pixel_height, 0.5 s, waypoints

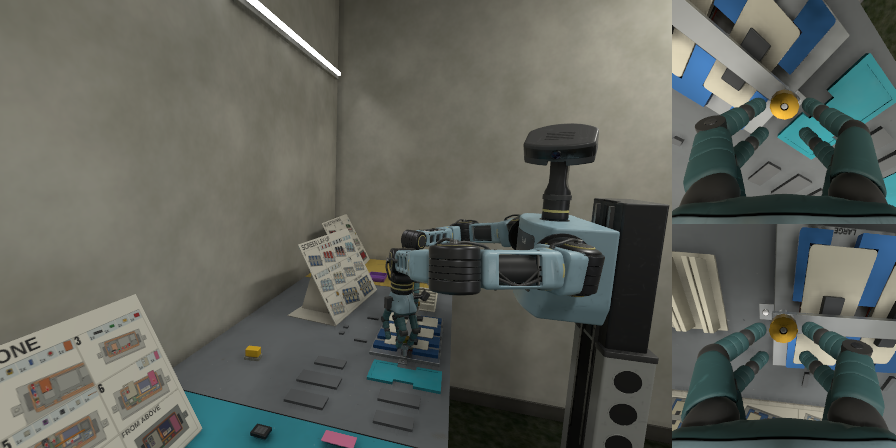R 275 455 1241, 0 100 0, -23 0 -97, 36, tips 18 -26 131, 19 26 132, -19 26 131, -19 -26 131. L 184 457 953, 0 100 0, 38 0 -92, 37, tips 19 26 132, 19 -26 131, -19 -26 131, -19 26 131. Base. Camera 521, 0 15 99, 100 -2 0

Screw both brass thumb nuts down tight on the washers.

R413302065500352500499t500501500i500500500m500500500r500501500 L406339064500353500499t500500500i500500500m500500500r500500500 B500500500
